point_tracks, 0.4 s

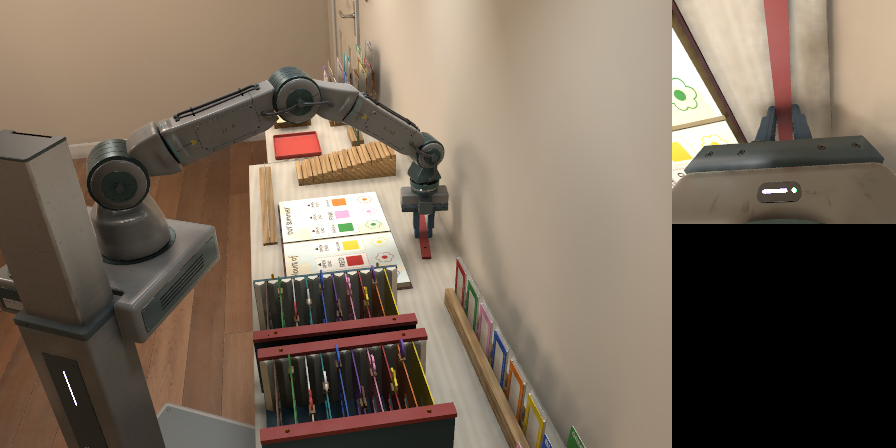R 218 21 1552, 5 85 52, 100 -4 -4, 21. Base. Camera 847, -5 -85 -52
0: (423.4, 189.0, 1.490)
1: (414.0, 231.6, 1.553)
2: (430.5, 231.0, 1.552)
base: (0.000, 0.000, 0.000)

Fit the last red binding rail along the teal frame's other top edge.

0: (423.4, 182.1, 1.480)
1: (418.3, 225.2, 1.542)
2: (426.4, 224.9, 1.542)
